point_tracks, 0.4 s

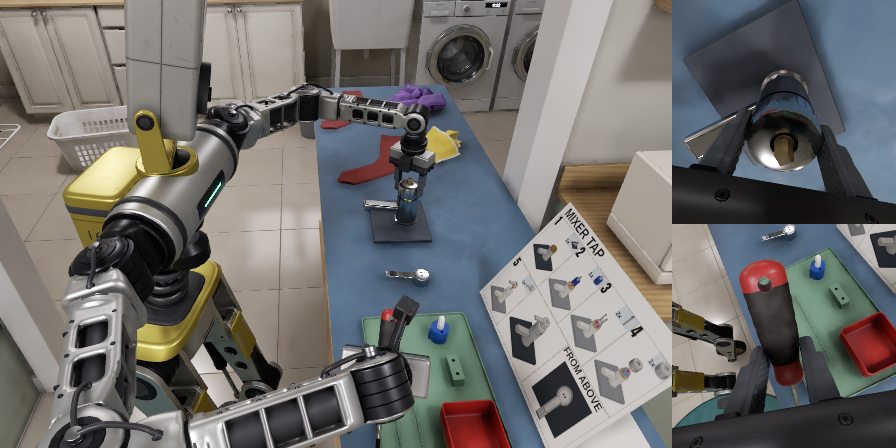R 75 200 731, 14 13 98, 98 11 -15, 29. L 199 -97 1361, 0 79 62, 81 36 -46, 57. Base. Camera 882, 0 -79 -62
0: (382.6, 372.3, 0.613)
1: (369.6, 356.5, 0.735)
2: (402.8, 361.4, 0.727)
10: (412.0, 149.1, 1.287)
11: (420.3, 192.3, 1.343)
12: (395.6, 183.0, 1.379)
base: (0.000, 0.000, 0.000)

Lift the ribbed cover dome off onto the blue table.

0: (383.1, 372.4, 0.613)
1: (379.7, 357.9, 0.733)
2: (393.3, 359.9, 0.730)
10: (412.6, 148.5, 1.286)
11: (419.7, 184.9, 1.368)
12: (397.1, 189.3, 1.352)
